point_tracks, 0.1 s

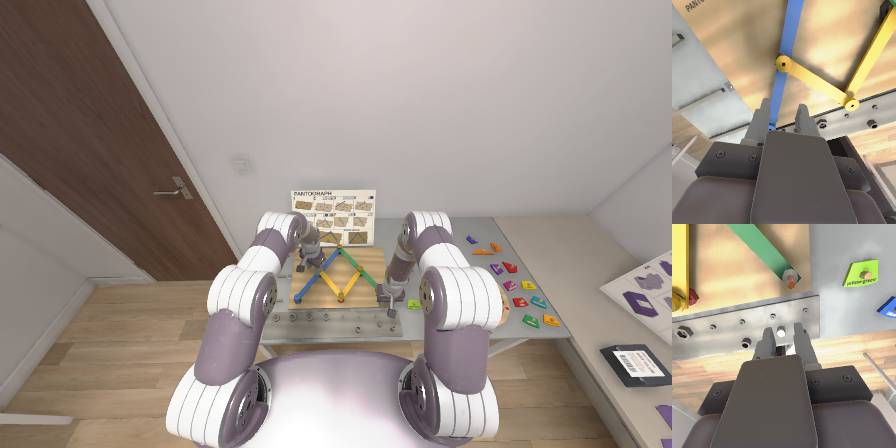R 194 313 879, 0 67 74, 100 -2 1, 29. L -93 188 953, 0 67 75, 83 41 -37, 37. Base. Camera 962, 0 -67 -74
0: (390.1, 289.0, 0.790)
1: (378.3, 302.8, 0.879)
2: (390.6, 302.5, 0.879)
10: (310.8, 251.1, 0.864)
11: (318.5, 270.5, 0.943)
12: (307.8, 264.0, 0.964)
base: (0.000, 0.000, 0.000)

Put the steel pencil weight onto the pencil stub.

0: (387.1, 302.3, 0.793)
1: (375.7, 314.9, 0.882)
2: (388.0, 314.6, 0.882)
10: (310.8, 250.9, 0.865)
11: (318.6, 270.3, 0.944)
12: (307.9, 263.8, 0.965)
